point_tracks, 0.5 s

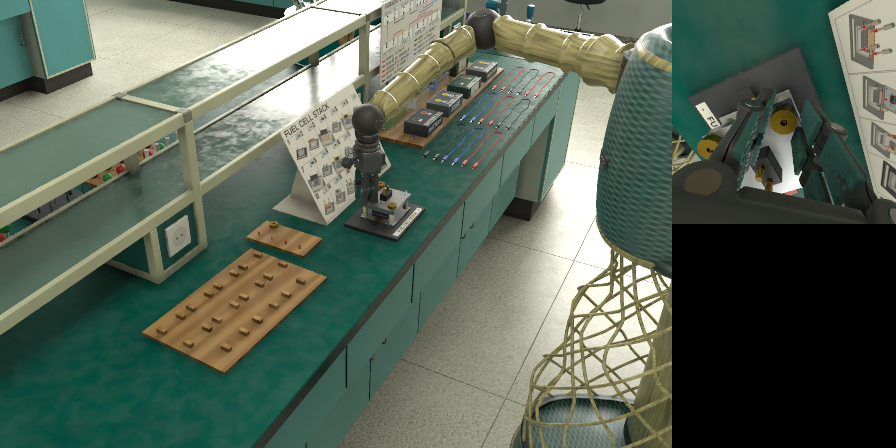R 87 -83 2026, 0 85 53, -35 -50 79, 29. Base. Camera 1934, 0 -85 -53
0: (366.2, 156.1, 1.962)
1: (368.8, 198.0, 2.006)
2: (362.2, 190.0, 2.045)
base: (0.000, 0.000, 0.000)

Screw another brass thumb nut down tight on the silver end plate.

0: (366.0, 156.2, 1.962)
1: (367.9, 197.1, 2.011)
2: (362.6, 191.0, 2.040)
